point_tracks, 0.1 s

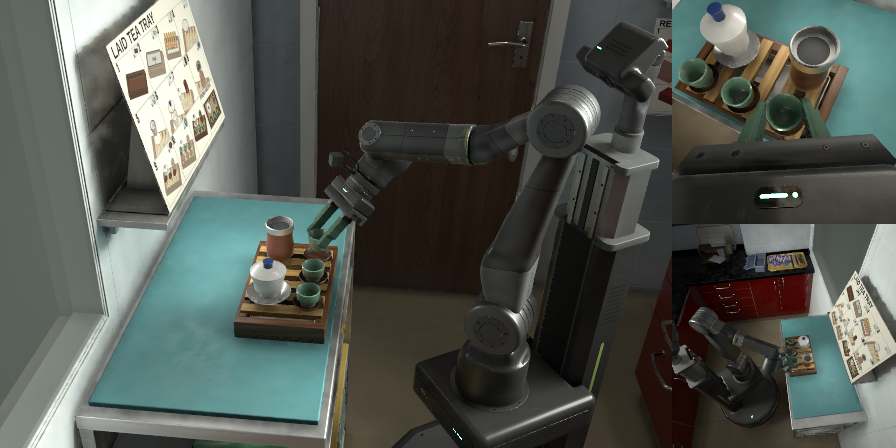R -35 24 1520, -65 75 12, -42 -48 77, 43. Base. Camera 927, 2 -85 -52
0: (356.0, 190.2, 1.505)
1: (324.0, 242.3, 1.495)
2: (311.6, 227.0, 1.544)
base: (0.000, 0.000, 0.000)

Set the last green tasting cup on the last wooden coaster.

0: (355.8, 192.1, 1.507)
1: (322.8, 242.9, 1.501)
2: (312.4, 230.0, 1.542)
